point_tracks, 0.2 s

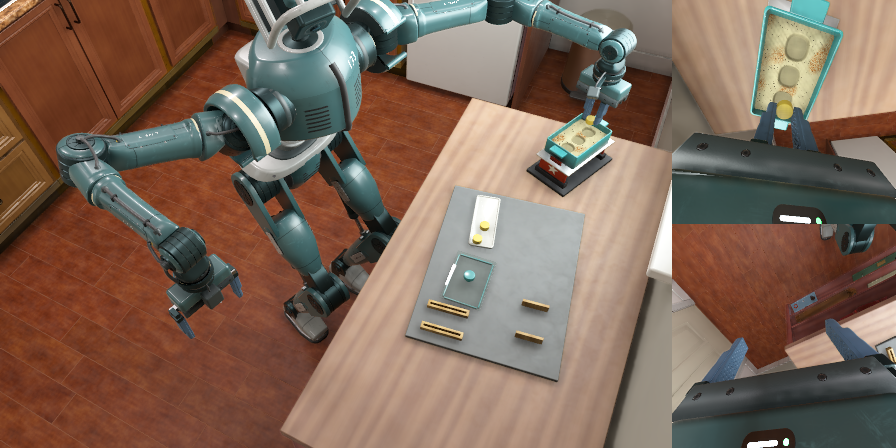R -238 169 1144, 8 60 79, 70 -60 39, 110. L 648 -272 1485, 7 62 78, -63 -58 51, 22. Base. Camera 1221, -8 -60 -79
0: (196.1, 277.3, 1.049)
1: (185.9, 332.6, 1.119)
2: (238.0, 288.6, 1.169)
10: (605.3, 76.8, 1.391)
11: (584.5, 111.4, 1.496)
12: (598.7, 119.5, 1.474)
base: (0.000, 0.000, 0.000)

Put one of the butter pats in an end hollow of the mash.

0: (196.1, 277.4, 1.049)
1: (185.8, 332.7, 1.119)
2: (237.9, 288.6, 1.170)
10: (605.6, 78.7, 1.396)
11: (585.3, 113.0, 1.501)
12: (599.3, 120.9, 1.479)
